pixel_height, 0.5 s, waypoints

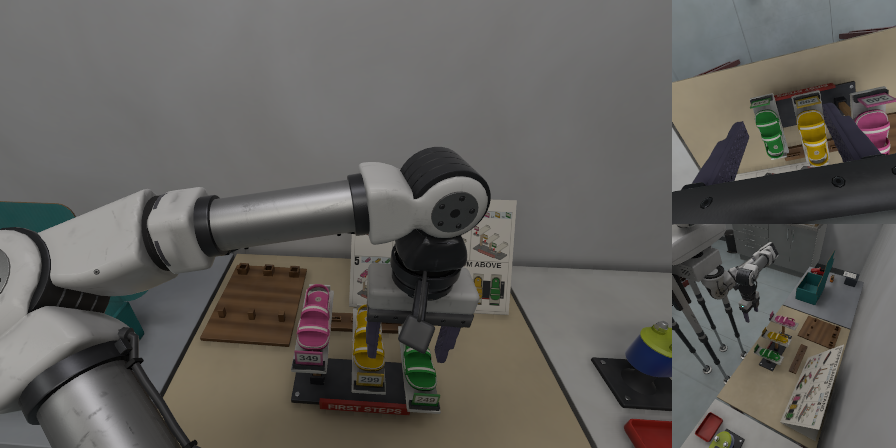R 90 357 250, -1 100 0, -100 -1 7, 76. Base. Camera 672, 0 56 83, 100 0 0

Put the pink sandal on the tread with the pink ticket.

done
